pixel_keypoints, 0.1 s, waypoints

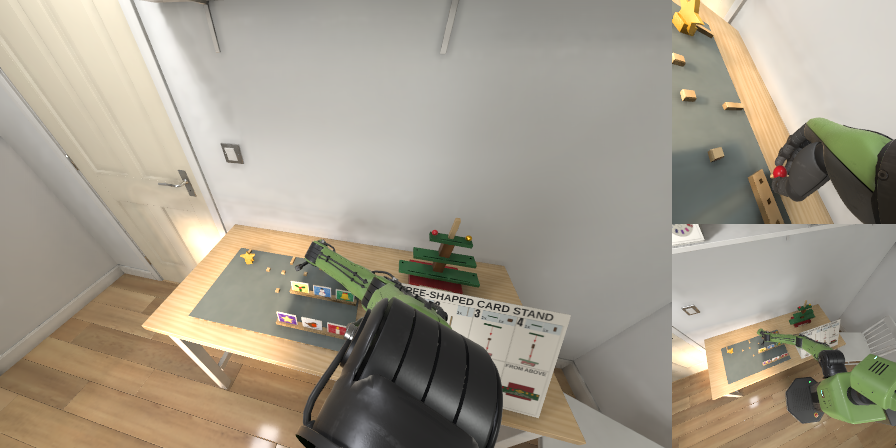R -57 151 952, 25 61 75, -29 -69 66, 13, tips 16 32 124, 24 61 125, 6 59 125, -10 43 56. Base. Head -60 39. Camera 782, 0 -78 -63

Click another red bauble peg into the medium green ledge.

R475515469486544475485538467t501513496i498493498m500495498r500499501 B500500500 E500500
